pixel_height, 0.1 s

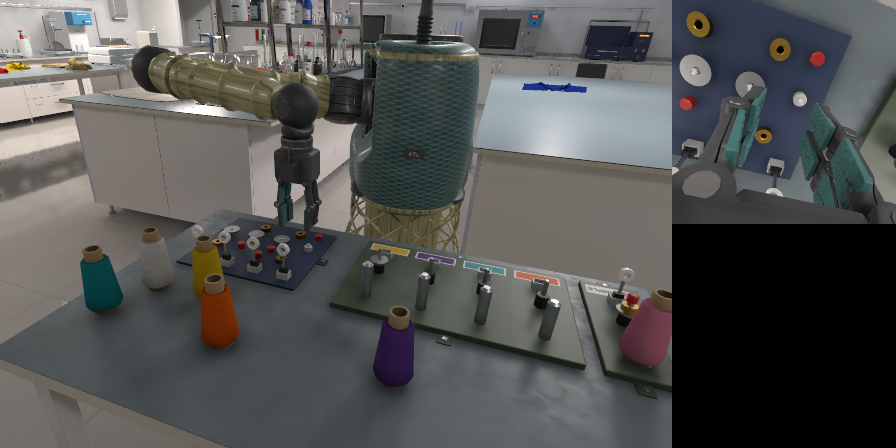R -70 368 808, 1 100 -1, 94 -1 -35, 46. Camera 455, 1 43 90, 100 -3 0

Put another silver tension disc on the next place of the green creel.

R283217073501500501500
